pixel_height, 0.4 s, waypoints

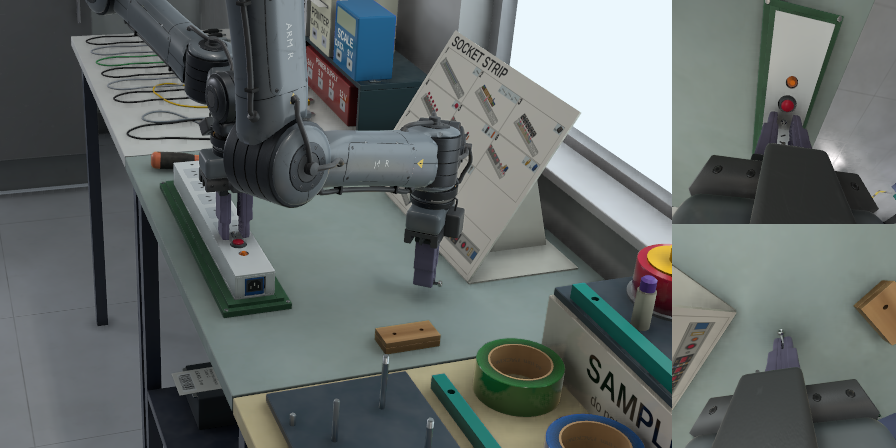R 169 756 1371, 0 100 1, -33 1 -94, 2. L -116 717 1422, 0 100 0, -94 0 -34, 20. Base. Camera 786, 2 44 90, 100 -5 0

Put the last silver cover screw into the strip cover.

R403253056499440500498 L233227068 B500500500
